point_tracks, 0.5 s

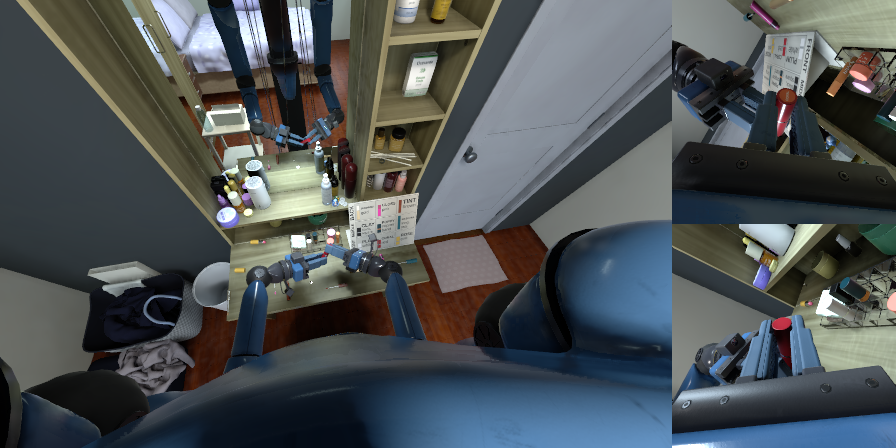R -20 87 808, -89 -31 33, 36 -5 93, 19. L -52 126 814, 84 -18 51, -54 -43 73, 18. Base. Camera 893, 0 -53 -85
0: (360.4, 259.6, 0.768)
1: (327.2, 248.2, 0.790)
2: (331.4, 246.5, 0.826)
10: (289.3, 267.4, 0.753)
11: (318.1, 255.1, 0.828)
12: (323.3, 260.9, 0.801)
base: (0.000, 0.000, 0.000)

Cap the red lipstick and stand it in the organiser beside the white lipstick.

0: (361.8, 256.5, 0.766)
1: (329.4, 244.9, 0.796)
2: (331.5, 244.1, 0.815)
10: (290.3, 265.2, 0.752)
11: (320.3, 254.2, 0.820)
12: (323.0, 257.2, 0.805)
